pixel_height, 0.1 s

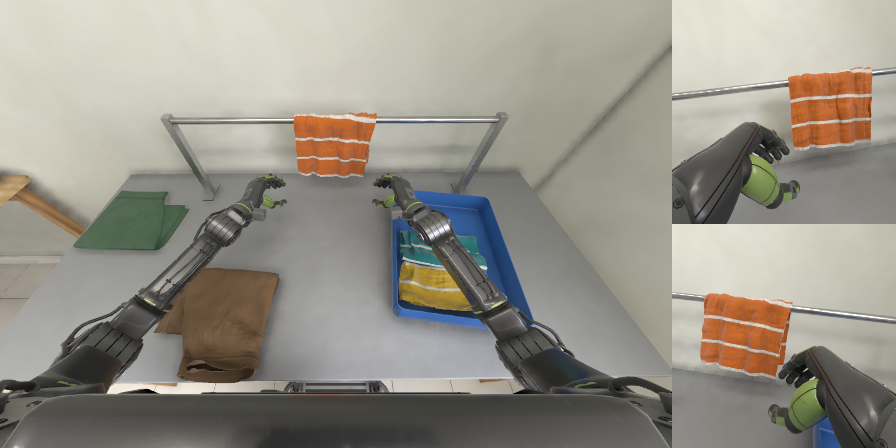R 128 498 510, -53 66 53, 16 -54 83, 39, tips 15 20 124, 21 74 126, 4 74 125, -13 75 122, -28 76 109. L -168 500 510, 53 66 54, 15 55 -82, 39, tips 15 -20 125, 21 -74 126, 4 -74 125, -13 -75 122, -28 -76 109. Base. Head 0 52. Camera 652, 0 79 61, 100 0 0

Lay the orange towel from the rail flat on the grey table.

R376189155494508514501t500500500l500500500 L281189152493492486501t500500500l500500500 B500500500
